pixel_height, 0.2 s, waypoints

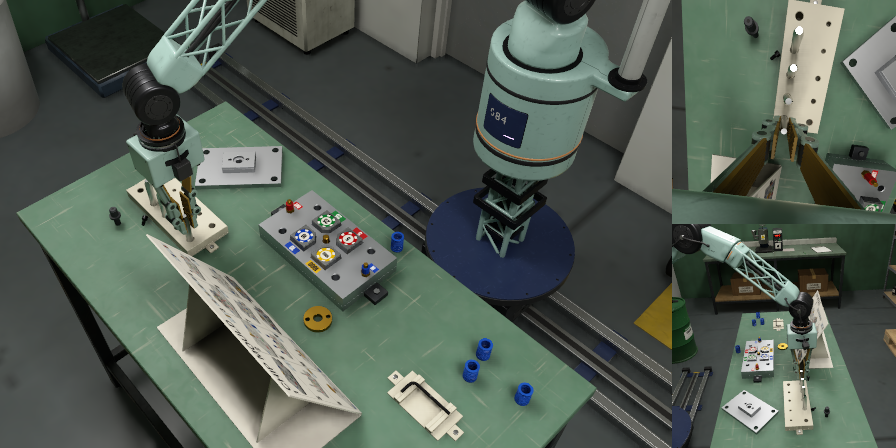R -343 1109 998, 0 100 -1, 74 0 68, 15. Base. Camera 1198, -1 75 66, 100 1 0

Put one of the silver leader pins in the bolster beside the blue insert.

R183213107500500500485 B500500500
